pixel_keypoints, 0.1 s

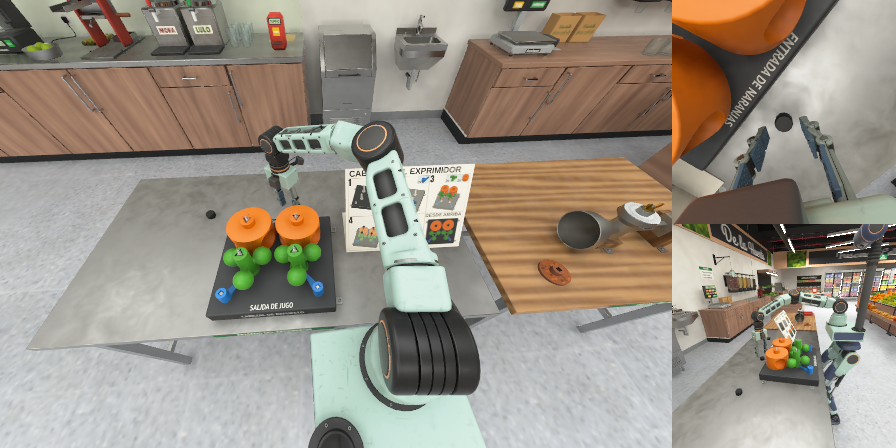R -186 -78 890, 0 61 80, -86 -41 31, 56. Base. Camera 671, 0 -61 -80

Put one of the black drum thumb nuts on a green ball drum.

R447435501460475501445464501
